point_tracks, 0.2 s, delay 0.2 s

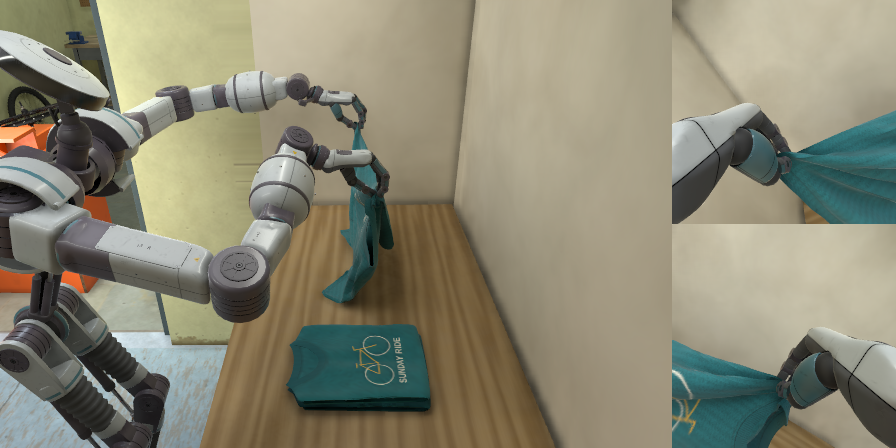R 103 -87 1386, 49 76 43, 87 -45 -21, 0, tips 22 53 151, 29 73 154, 6 72 154. L 74 -360 1877, 49 77 42, -87 43 23, 0, tips 24 -54 150, 30 -74 154, 6 -71 153. Base. Camera 994, -1 -88 -48
0: (351.8, 154.5, 1.334)
1: (369.7, 192.3, 1.388)
2: (376.3, 188.9, 1.384)
3: (0.022, 0.053, 0.151)
4: (0.029, 0.073, 0.154)
5: (0.006, 0.072, 0.154)
10: (339.4, 96.1, 1.827)
11: (352.9, 126.0, 1.879)
12: (357.7, 123.4, 1.875)
13: (0.024, -0.054, 0.150)
14: (0.030, -0.074, 0.154)
15: (0.006, -0.071, 0.153)
base: (0.000, 0.000, 0.000)

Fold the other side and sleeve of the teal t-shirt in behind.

0: (380.1, 171.7, 1.356)
1: (394.1, 209.1, 1.412)
2: (400.7, 206.1, 1.409)
3: (0.025, 0.075, 0.141)
4: (0.029, 0.055, 0.147)
5: (0.006, 0.064, 0.150)
10: (356.7, 115.0, 1.847)
11: (367.6, 144.7, 1.901)
12: (372.7, 142.4, 1.897)
13: (0.025, -0.074, 0.141)
14: (0.029, -0.055, 0.147)
15: (0.006, -0.066, 0.150)
